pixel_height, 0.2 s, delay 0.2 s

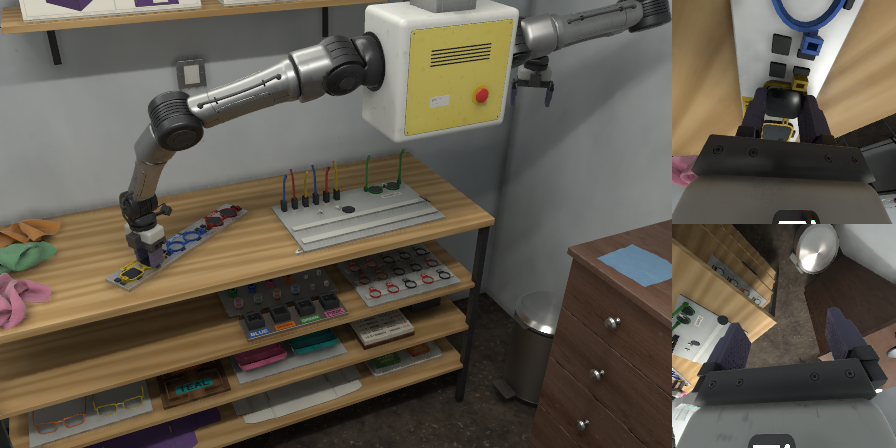R 608 653 1862, 0 100 0, 98 0 -18, 94. L -495 928 1383, 1 100 1, 85 0 -53, 41. Base. Camera 959, 0 51 86, 100 0 0

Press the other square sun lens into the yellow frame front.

R529099306 L149257031500500500515 B500500500
